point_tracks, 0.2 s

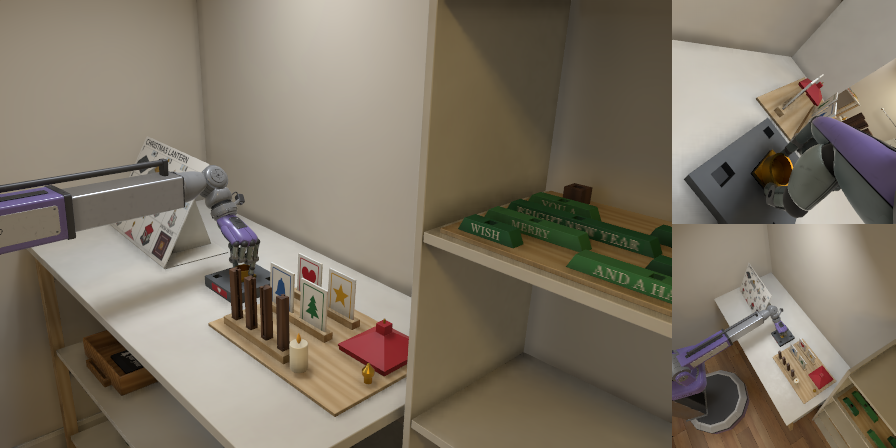R -226 110 1533, -7 96 26, 79 21 -57, 18, tips 16 18 122, 16 70 123, 7 33 70, -8 28 64, -17 31 56. Base. Camera 1494, 1 -94 -35
0: (245.2, 220.8, 1.503)
1: (238.0, 265.7, 1.544)
2: (248.9, 269.6, 1.523)
3: (0.016, 0.018, 0.122)
4: (0.016, 0.070, 0.123)
5: (0.007, 0.033, 0.070)
6: (-0.008, 0.028, 0.064)
7: (-0.017, 0.031, 0.056)
base: (0.000, 0.000, 0.000)

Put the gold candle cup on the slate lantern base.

0: (245.5, 222.8, 1.505)
1: (240.4, 268.4, 1.542)
2: (246.9, 270.8, 1.529)
3: (0.018, 0.041, 0.116)
4: (0.018, 0.047, 0.117)
6: (-0.008, 0.028, 0.063)
7: (-0.016, 0.031, 0.057)
